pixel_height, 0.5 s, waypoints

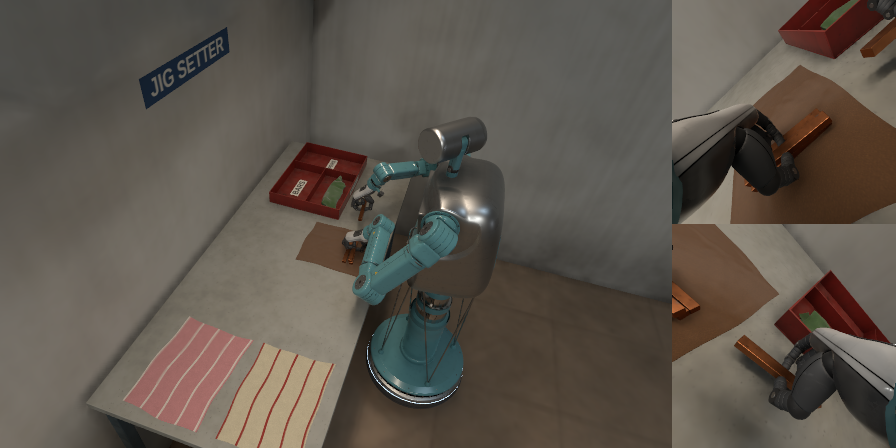R 202 1254 1527, 20 98 -6, -94 21 25, 5, tips 18 32 107, 19 59 108, 7 45 63. L 154 1283 1298, 1 100 5, 96 0 -26, 5, tips 18 -33 106, 18 -60 107, 6 -45 62. Base. Camera 1292, 4 66 75, 100 -6 0

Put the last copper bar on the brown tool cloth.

R362209040500500500495t500505498i500493496m500499500 L352250007500500500503t500502500i500498500m500500500 B500500500
